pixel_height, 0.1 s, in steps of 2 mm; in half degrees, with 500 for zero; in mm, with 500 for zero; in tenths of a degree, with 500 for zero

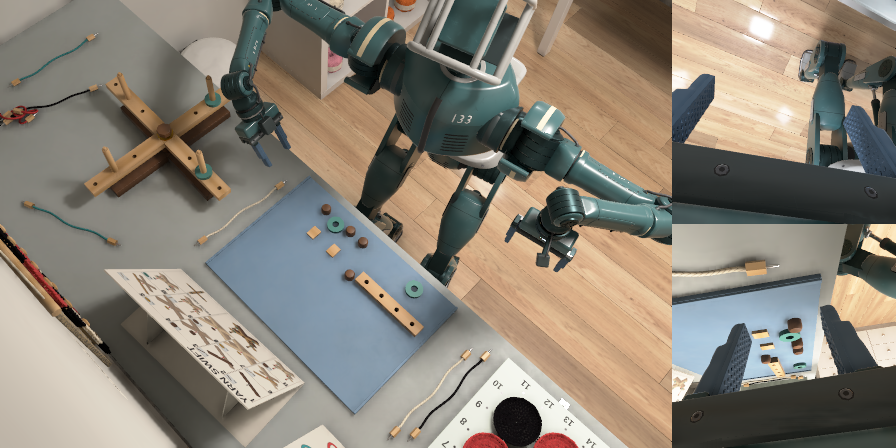R -108 1463 931, 42 83 -37, 65 1 76, 60. L 472 1340 610, 0 100 1, -82 0 57, 110. Base. Camera 2370, 3 89 45, 100 -3 0

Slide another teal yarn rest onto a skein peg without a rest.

R289167447499497498500 L533250515 B500500500
